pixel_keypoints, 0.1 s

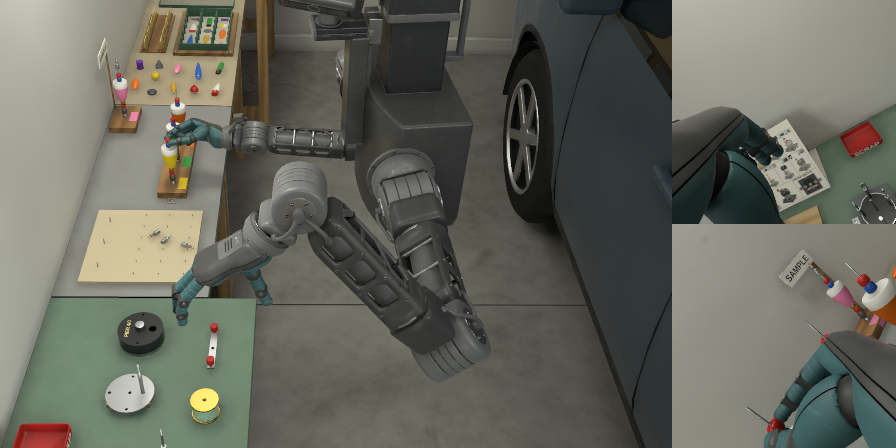R -435 -223 2120, -85 39 -36, -52 -57 63, 3, tips 16 33 125, 16 58 125, 7 44 66, -10 42 59. L -158 112 1148, -4 76 65, 99 -7 14, 96, tips 15 12 123, 21 -106 124, 4 -106 125, -13 -107 122. Base. Camera 1389, 4 -76 -65

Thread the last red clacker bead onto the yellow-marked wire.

R376350500337377499333369501t500497500i500503500m500500500r500500500 L384521500 B500500500
